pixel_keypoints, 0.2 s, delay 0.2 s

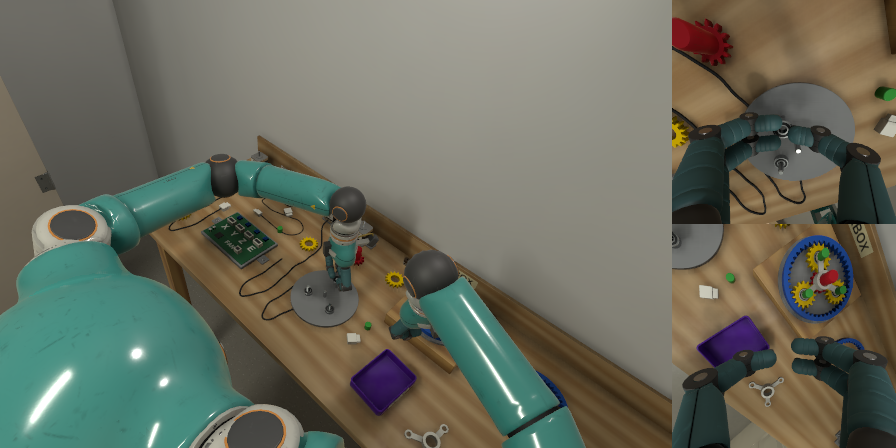R 164 197 748, 15 54 83, 96 -29 1, 14, tips 0 -16 129, 12 15 130, -12 15 130. L 4 133 957, -8 73 68, 29 67 -68, 5, tips 0 12 129, 12 -10 130, -12 -10 130. Base. Camera 782, 9 -73 -68

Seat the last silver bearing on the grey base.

R590622501t500500500i500500500m500500500 L504539515501597512498582516t500501501i500499501m500500501 B500500500
